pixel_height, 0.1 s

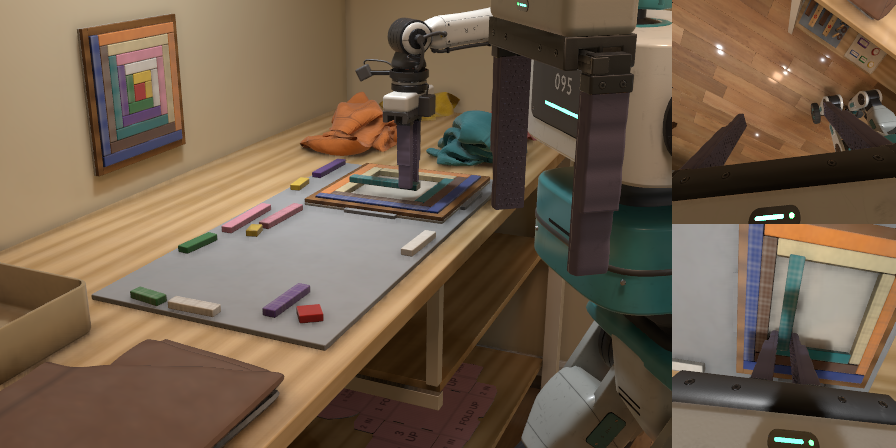R 124 451 1526, 0 100 0, 45 0 89, 20. L 145 206 585, 0 100 0, -19 0 98, 128. Base. Camera 507, -1 33 94, 100 2 0

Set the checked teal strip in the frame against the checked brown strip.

R408182049498500496491 L543220301
